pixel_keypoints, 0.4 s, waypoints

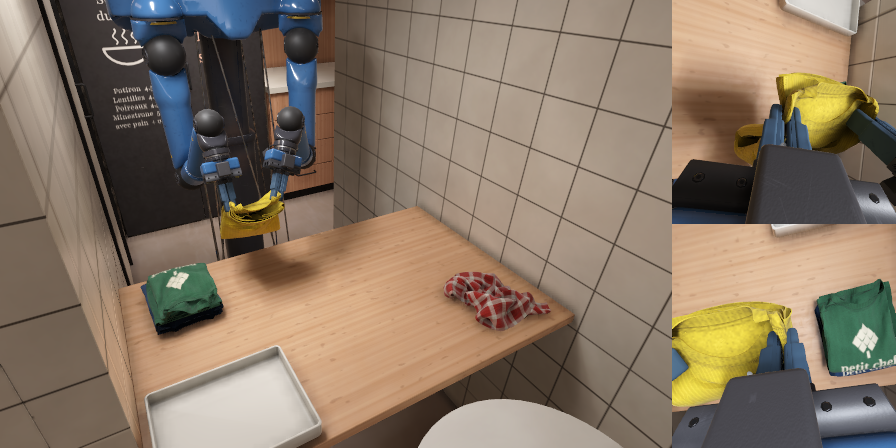R -280 -46 1118, 23 97 8, -88 25 -41, 7. L -165 -77 1170, -17 98 -10, -84 -20 -51, 7. Base. Camera 829, 1 -86 -52

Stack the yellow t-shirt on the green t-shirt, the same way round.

R383407500397472498390475501 L448396500437456502443458498 B473437499
